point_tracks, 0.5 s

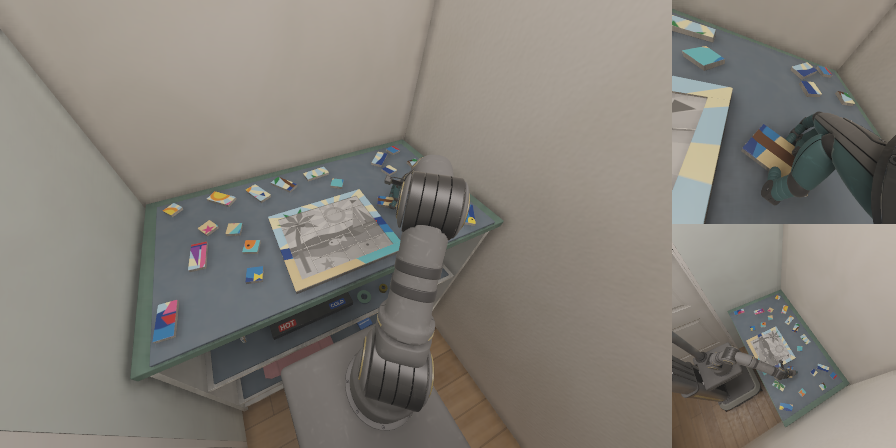R 182 -72 832, -30 71 64, 17 -62 76, 24, tips 13 13 91, 13 63 91, 5 37 60. Base. Camera 583, 0 -67 -74
0: (405.9, 172.0, 0.755)
1: (388.7, 205.5, 0.815)
2: (388.8, 198.2, 0.849)
3: (0.013, 0.013, 0.091)
4: (0.013, 0.063, 0.091)
5: (0.005, 0.037, 0.060)
base: (0.000, 0.000, 0.000)

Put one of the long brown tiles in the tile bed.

0: (405.5, 163.2, 0.715)
1: (387.0, 197.3, 0.783)
2: (387.5, 192.4, 0.805)
3: (0.013, 0.022, 0.089)
4: (0.015, 0.055, 0.089)
5: (0.005, 0.037, 0.057)
